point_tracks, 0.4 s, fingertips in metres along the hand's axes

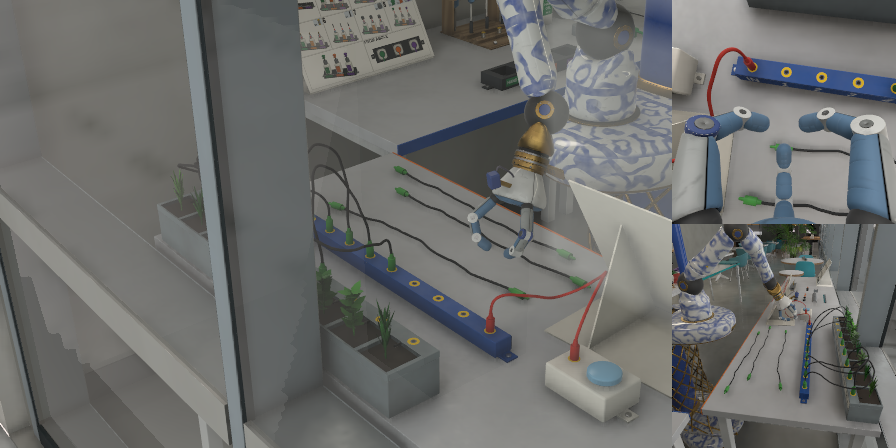R 277 52 1817, -30 95 5, -29 -14 95, 36, tips 0 -26 133, 23 13 133, -22 13 133. Base. Camera 1013, -5 -88 -47
0: (521.5, 186.3, 1.812)
1: (506.8, 256.9, 1.791)
2: (492.3, 251.4, 1.844)
3 thumb: (0.000, -0.026, 0.133)
4 index: (0.023, 0.013, 0.133)
5 middle: (-0.022, 0.013, 0.133)
base: (0.000, 0.000, 0.000)

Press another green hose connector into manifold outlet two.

0: (515.4, 189.5, 1.793)
1: (500.2, 261.1, 1.810)
2: (505.2, 250.1, 1.861)
5 middle: (-0.022, 0.012, 0.132)
